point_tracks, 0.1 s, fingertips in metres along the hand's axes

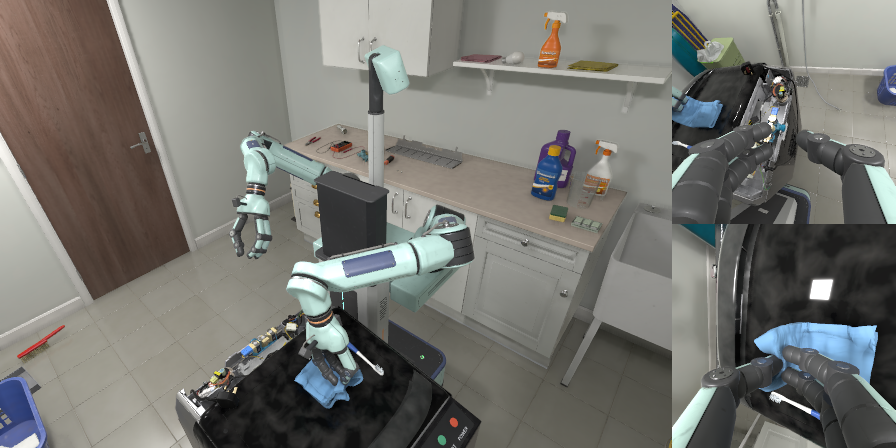R 10 375 928, 25 89 39, -73 -9 67, 0, tips 0 -13 177, 15 7 177, -15 7 178. L -275 84 1165, -12 99 -7, -87 -7 48, 30, tips 0 27 176, 15 -25 178, -15 -26 178. Camera 1869, -6 -84 -54
0: (326.7, 337.2, 0.881)
1: (342.0, 375.7, 0.921)
2: (336.1, 372.7, 0.935)
3 thumb: (0.000, -0.013, 0.177)
4 index: (0.015, 0.007, 0.177)
5 middle: (-0.015, 0.007, 0.178)
10: (251.9, 211.9, 1.174)
11: (240.4, 249.1, 1.177)
12: (252.7, 250.8, 1.153)
13 thumb: (0.000, 0.027, 0.176)
14 index: (0.015, -0.025, 0.178)
15 middle: (-0.015, -0.026, 0.178)

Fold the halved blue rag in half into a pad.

0: (315.8, 331.5, 0.903)
1: (337.0, 371.3, 0.928)
2: (331.6, 369.5, 0.943)
3 thumb: (0.000, 0.011, 0.165)
4 index: (0.015, -0.010, 0.169)
5 middle: (-0.015, -0.010, 0.170)
10: (251.8, 211.9, 1.174)
11: (240.4, 249.1, 1.177)
12: (252.7, 250.9, 1.153)
13 thumb: (0.000, 0.027, 0.177)
15 middle: (-0.015, -0.025, 0.178)
